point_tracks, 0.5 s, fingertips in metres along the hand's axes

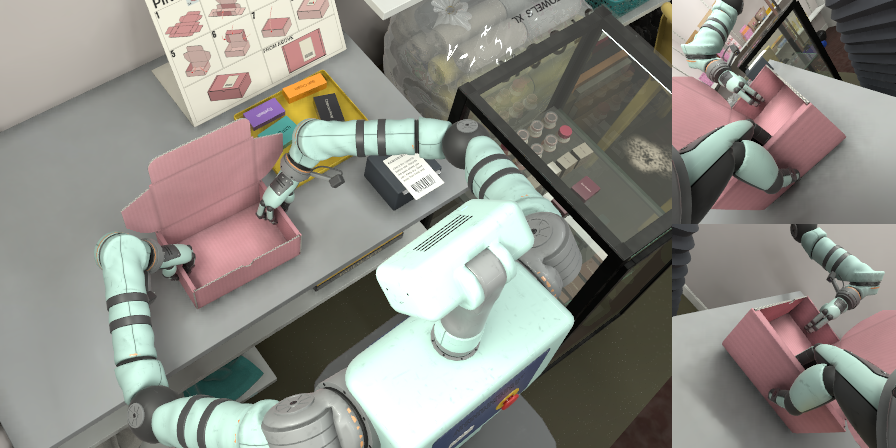R -122 -18 1662, -8 49 87, -78 51 -36, 4, tips 14 32 103, 21 48 105, 4 48 101. L -303 98 1585, -7 48 87, -79 51 -35, 4, tips 12 -28 104, 16 -44 105, 4 -45 105. Base. Camera 2340, 7 -48 -87
0: (276.9, 183.0, 1.558)
1: (280.3, 211.4, 1.666)
2: (271.0, 217.2, 1.657)
3 thumb: (0.014, 0.032, 0.103)
4 index: (0.021, 0.048, 0.105)
5 middle: (0.004, 0.048, 0.101)
10: (174.5, 244.8, 1.480)
11: (175.5, 276.0, 1.581)
12: (185.9, 269.6, 1.589)
13 thumb: (0.012, -0.028, 0.104)
14 index: (0.016, -0.044, 0.105)
15 middle: (0.004, -0.045, 0.105)
base: (0.000, 0.000, 0.000)

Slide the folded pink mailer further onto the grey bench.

0: (277.5, 182.3, 1.560)
1: (280.1, 211.2, 1.667)
2: (272.3, 216.0, 1.660)
3 thumb: (0.015, 0.052, 0.095)
4 index: (0.016, 0.031, 0.097)
5 middle: (0.004, 0.040, 0.098)
10: (175.0, 243.8, 1.481)
11: (176.7, 274.7, 1.582)
12: (185.4, 269.3, 1.589)
13 thumb: (0.016, -0.052, 0.093)
14 index: (0.017, -0.029, 0.097)
15 middle: (0.004, -0.036, 0.101)
base: (0.053, -0.062, 0.231)
